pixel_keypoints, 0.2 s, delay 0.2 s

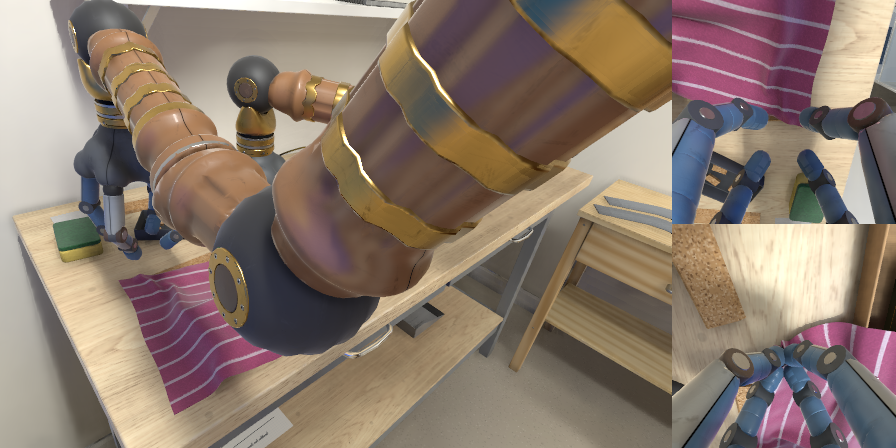R -148 34 742, -10 85 51, -5 51 -86, 3, tips 0 -10 181, 12 -1 180, 0 13 181, -14 0 181. L -299 19 622, -10 86 51, 1 51 -86, 49, tips 0 34 179, 34 0 179, 0 -35 179, -34 0 179. Base. Camera 1367, 10 -85 -51

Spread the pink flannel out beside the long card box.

R418443511420525507418532514t500509496i489500494m500488494r513500494 L295404507297529510314496503t500500500i500500500m500500501r500500500 B500500500
